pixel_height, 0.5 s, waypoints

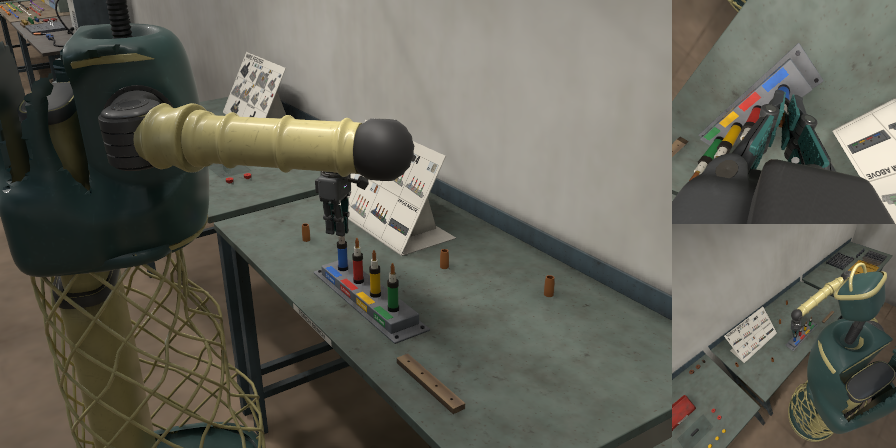R -40 802 1677, -1 100 0, 45 0 89, 8. Base. Camera 957, -2 43 90, 100 5 0

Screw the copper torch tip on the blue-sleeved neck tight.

R337226155500546499492 B500500499
